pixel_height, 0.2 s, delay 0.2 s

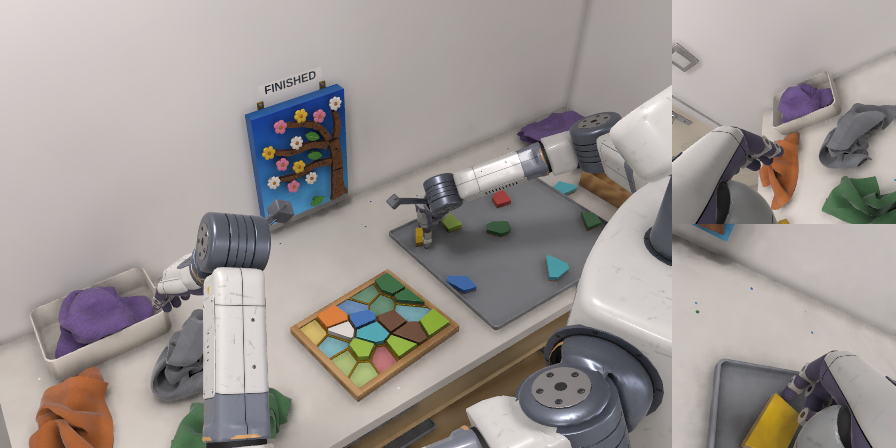R 167 1006 1179, 0 100 0, -6 0 100, 40, tips 14 9 124, 15 85 126, 7 44 74, -10 40 66, -22 39 59. L -213 670 626, 0 100 0, 79 0 -61, 96, tips 15 12 123, 21 -106 124, 4 -106 125, -12 -107 122, -28 -104 102. Base. Camera 1028, -3 63 77, 100 5 0

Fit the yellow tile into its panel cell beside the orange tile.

R423232022500500500491t501507500i501494500m500500500r500500500l501500499 L208312358 B500500500
